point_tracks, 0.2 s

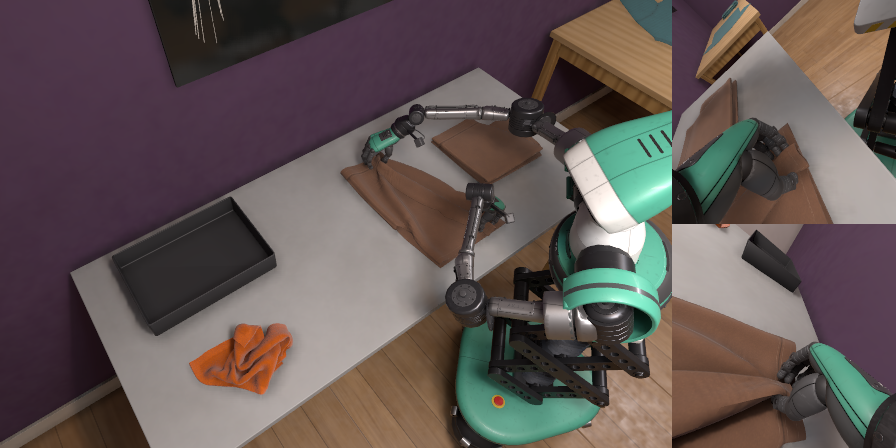R 136 -204 1716, -12 63 77, -96 11 -24, 22, tips 15 28 124, 21 65 125, 4 66 126, -12 60 122, -27 62 109. L 466 4 1558, -9 65 76, -78 43 -46, 33, tips 15 -23 124, 21 -71 125, 4 -71 126, -12 -71 122, -28 -73 109. Base. Camera 1279, 0 -60 -80
0: (381.6, 136.8, 1.624)
1: (380.7, 162.9, 1.721)
2: (369.0, 163.9, 1.711)
3: (0.015, 0.028, 0.124)
4: (0.021, 0.065, 0.125)
5: (0.004, 0.066, 0.126)
6: (-0.012, 0.060, 0.122)
7: (-0.027, 0.062, 0.109)
10: (498.0, 197.7, 1.467)
11: (479.7, 228.0, 1.546)
12: (490.5, 220.6, 1.570)
13: (0.015, -0.023, 0.124)
14: (0.021, -0.071, 0.125)
15: (0.004, -0.071, 0.126)
16: (-0.012, -0.071, 0.122)
17: (-0.028, -0.073, 0.109)
base: (0.000, 0.000, 0.000)

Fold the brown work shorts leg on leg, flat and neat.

0: (377.0, 137.4, 1.620)
1: (380.2, 162.3, 1.719)
2: (368.8, 164.5, 1.712)
4: (0.021, 0.064, 0.125)
5: (0.004, 0.065, 0.126)
6: (-0.012, 0.061, 0.122)
7: (-0.027, 0.061, 0.109)
10: (494.2, 200.3, 1.461)
11: (478.9, 229.0, 1.548)
12: (490.4, 220.6, 1.567)
17: (-0.028, -0.073, 0.110)
